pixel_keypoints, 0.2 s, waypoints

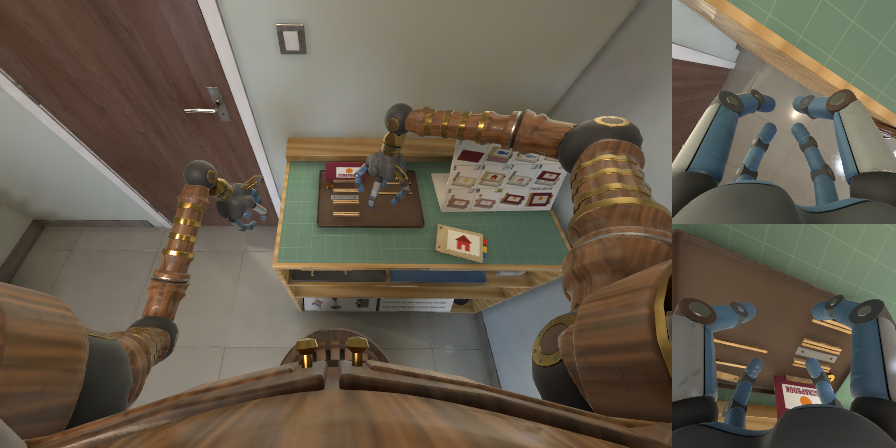R 151 -108 932, -9 64 76, -90 -37 21, 105, tips 0 -63 179, 62 0 179, 0 62 179, -62 0 179. L -296 -31 956, 24 35 90, 94 13 -31, 40, tips 0 30 179, 30 0 179, 0 -29 179, -30 0 179. Base. Camera 849, 0 -50 -87

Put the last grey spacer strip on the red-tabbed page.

R517410525533446545497443522t500500500i501500500m500500500r500500500 L400465500427487498411484502i500500500m500500500r500500500 B500500500
